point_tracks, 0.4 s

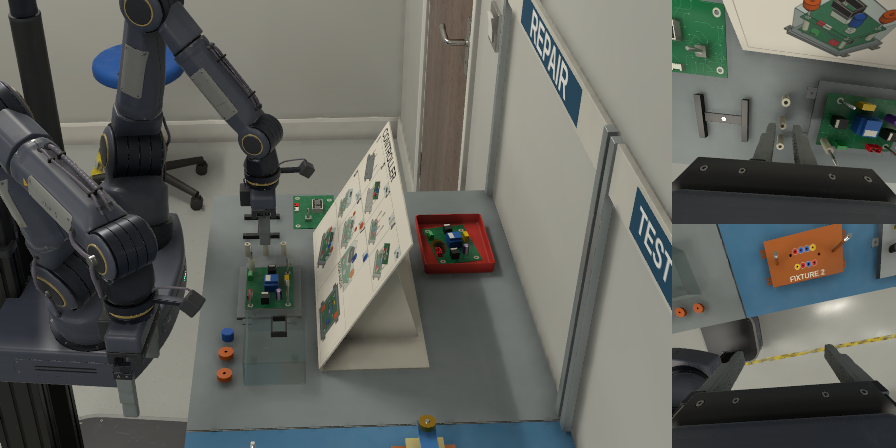R -272 215 1367, 0 83 55, -7 55 -83, 110. L -142 21 1956, -1 83 55, 7 55 -83, 22. Base. Camera 2002, 0 -83 -55
0: (130.7, 309.8, 1.300)
1: (151.3, 346.5, 1.421)
2: (129.1, 410.1, 1.313)
10: (261.8, 182.0, 1.890)
11: (264.1, 239.4, 1.939)
12: (263.8, 227.5, 1.974)
base: (0.000, 0.000, 0.000)

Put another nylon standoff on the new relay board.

0: (130.6, 309.8, 1.301)
1: (151.2, 346.5, 1.421)
2: (128.9, 410.1, 1.313)
10: (262.1, 182.6, 1.893)
11: (264.0, 239.8, 1.942)
12: (264.5, 227.9, 1.977)
